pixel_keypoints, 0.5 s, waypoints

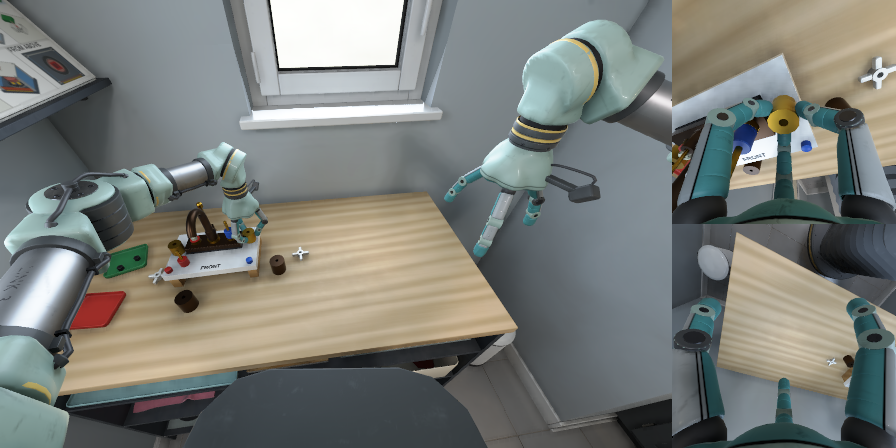R 277 -8 451, 0 73 69, -100 1 -1, 142, tips 0 -82 147, 71 41 147, -71 41 147. L -265 28 739, -4 73 68, 96 -16 22, 30, tips 0 23 146, 21 -11 146, -19 -11 146. Base. Camera 627, 0 -72 -69

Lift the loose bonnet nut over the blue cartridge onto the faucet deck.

R681405500691491500604492500 L401462489422507491401512489t500504500i505497500m495497500 B500500500
